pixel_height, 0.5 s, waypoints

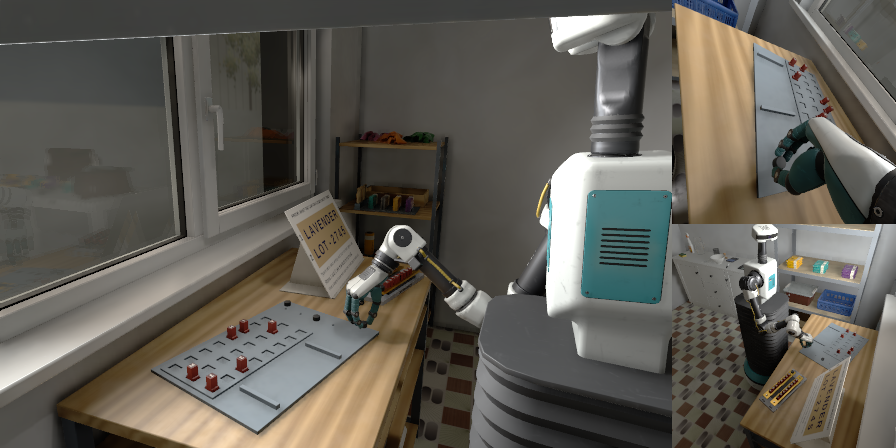R 78 496 966, 0 100 0, -91 0 -40, 14, tips 15 30 124, 23 59 125, 6 60 125, -10 41 61, -21 40 56. Base. Camera 544, 0 25 97, 100 -2 0

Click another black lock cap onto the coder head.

R378291084500500500486t499505499i500498499m500498499r500500499l500500499 B500500500
